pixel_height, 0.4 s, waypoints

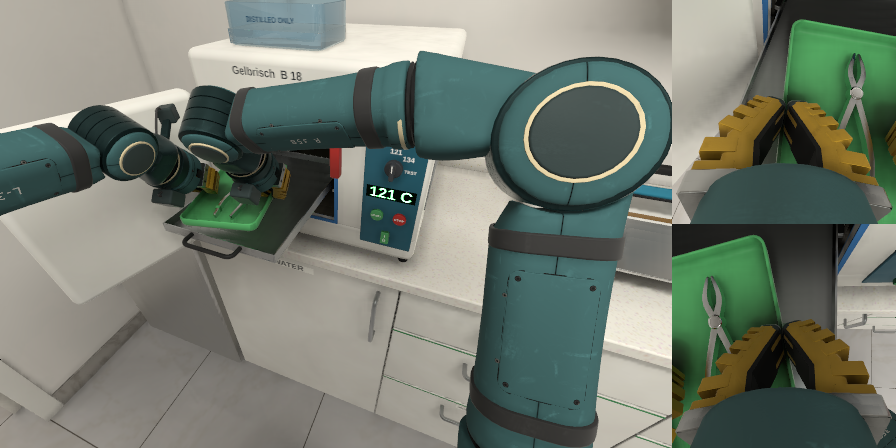R -114 292 462, 13 80 58, 98 0 -22, 0. L -241 292 477, 11 71 70, 99 0 -15, 0. Camera 524, 0 63 78, 100 0 0

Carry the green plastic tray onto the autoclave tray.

R281186218500520500499 L221175220500520500500
